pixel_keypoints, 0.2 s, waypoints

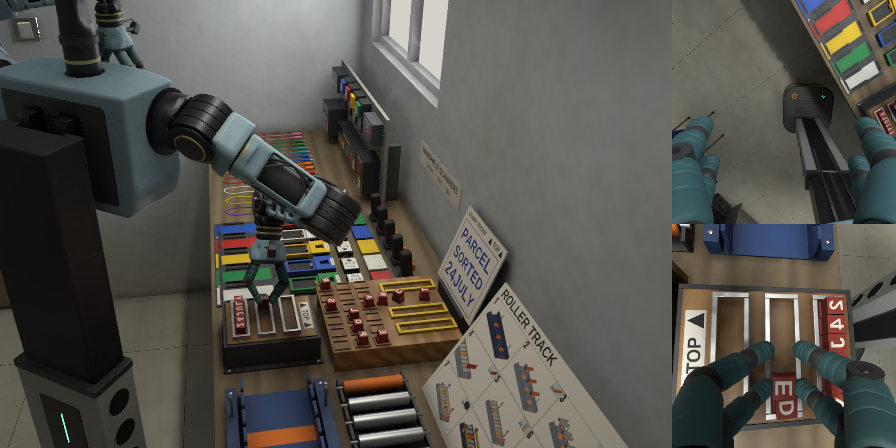R -162 168 1436, -6 100 2, -97 -5 -22, 14, tips 19 -15 131, 19 15 131, -19 16 131, -19 -16 132. L -519 -339 1498, -2 87 49, 91 22 -36, 112, tips 19 66 131, 19 -66 131, -19 -66 131, -19 66 131. Base. Camera 911, 2 -87 -49

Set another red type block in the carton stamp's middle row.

R429534501437611502419611502t500500500i500500500m500493497r500508498 L276211500
